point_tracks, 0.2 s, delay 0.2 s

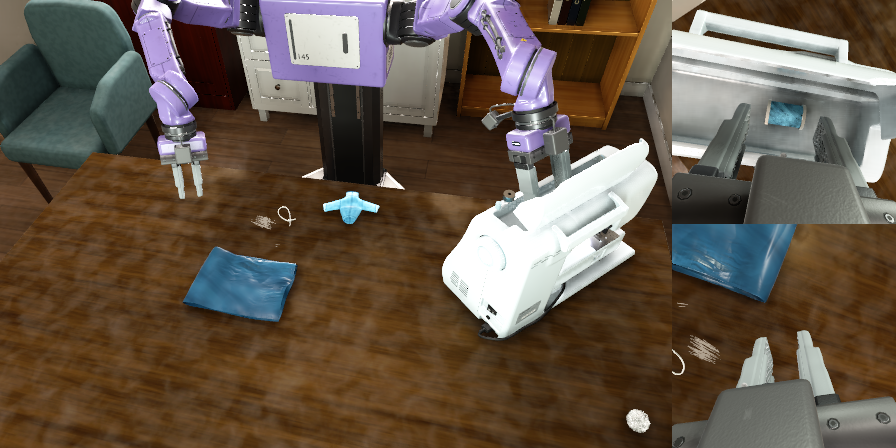R -318 -74 1122, 3 88 47, -96 15 -22, 26. L 364 -56 882, 30 88 37, -85 42 -30, 62. Camera 923, -7 -67 -74
0: (180.3, 136.5, 1.066)
1: (200.3, 187.9, 1.127)
2: (178.6, 190.7, 1.117)
10: (535.8, 124.5, 0.838)
11: (529.2, 200.4, 0.870)
12: (563.7, 181.2, 0.895)

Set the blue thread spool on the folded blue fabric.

0: (180.4, 136.3, 1.066)
1: (200.5, 187.7, 1.127)
2: (178.7, 190.5, 1.117)
10: (535.6, 131.3, 0.844)
11: (529.0, 206.5, 0.876)
12: (563.3, 187.3, 0.901)
